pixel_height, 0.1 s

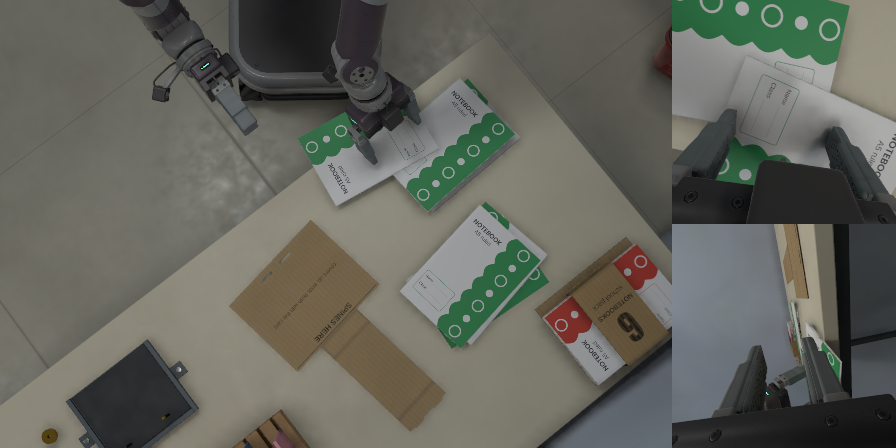R -147 1291 313, 61 9 -79, -5 100 8, 38. L 100 1337 302, 30 89 -33, -74 0 -68, 94. Base. Camera 1362, 0 99 11, 100 0 0

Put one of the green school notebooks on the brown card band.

R260115070498500499500 L392134034501500500501 B500500500
